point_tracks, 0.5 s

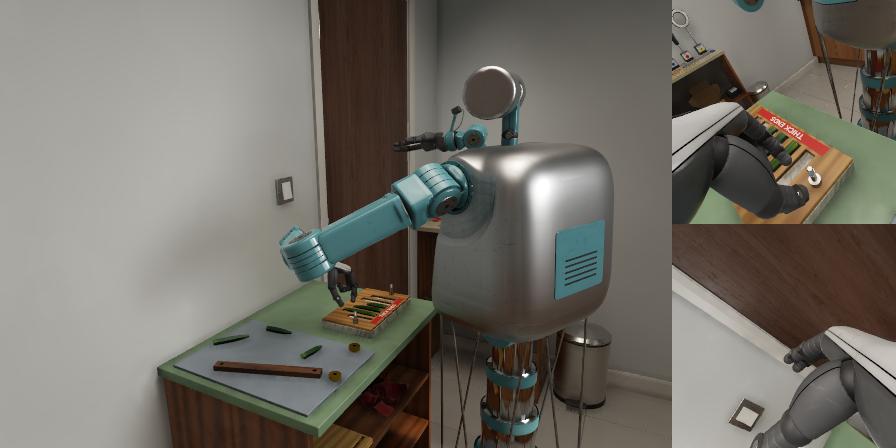R 212 -256 1507, -98 11 -15, -15 1 99, 96, tips 15 -12 123, 21 106 124, 4 106 125. L 30 214 1335, 26 97 -4, -79 19 -59, 15, tips 15 -26 124, 15 -68 125, 6 -43 74. Base. Camera 615, -4 -97 -23
0: (437.6, 139.1, 1.525)
1: (407.3, 139.0, 1.450)
2: (396.6, 145.3, 1.564)
3: (0.015, -0.012, 0.123)
4: (0.021, 0.106, 0.124)
5: (0.004, 0.106, 0.125)
10: (334.7, 257.7, 1.340)
11: (340.8, 300.8, 1.325)
12: (350.4, 297.3, 1.346)
13: (0.015, -0.026, 0.124)
14: (0.015, -0.068, 0.125)
15: (0.006, -0.043, 0.074)
base: (0.000, 0.000, 0.000)

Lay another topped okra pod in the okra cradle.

10: (330.5, 261.0, 1.314)
11: (330.7, 305.4, 1.298)
12: (342.9, 303.4, 1.307)
14: (0.016, -0.068, 0.125)
15: (0.006, -0.043, 0.073)
